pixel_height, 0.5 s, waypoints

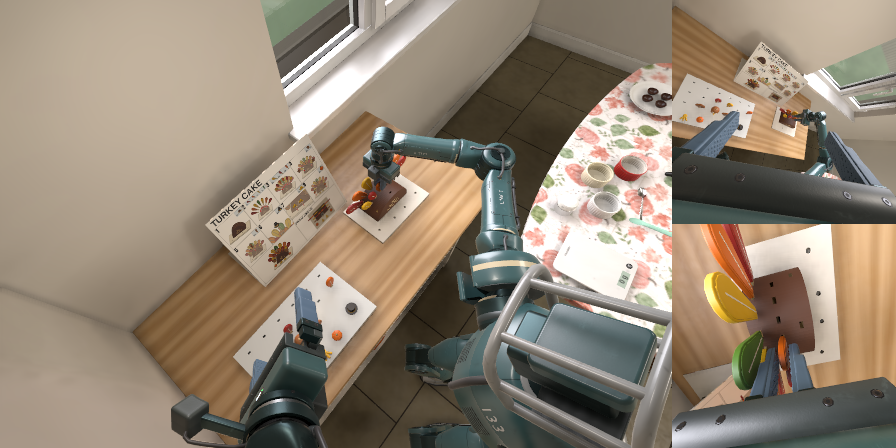R 65 979 673, -1 100 0, 73 1 -69, 15. L -108 462 93, -20 63 75, 53 -57 63, 110. Base. Camera 1114, -7 88 48, 100 8 0

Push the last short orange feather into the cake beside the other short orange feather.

R373189171499499499500 L281334651 B500499500
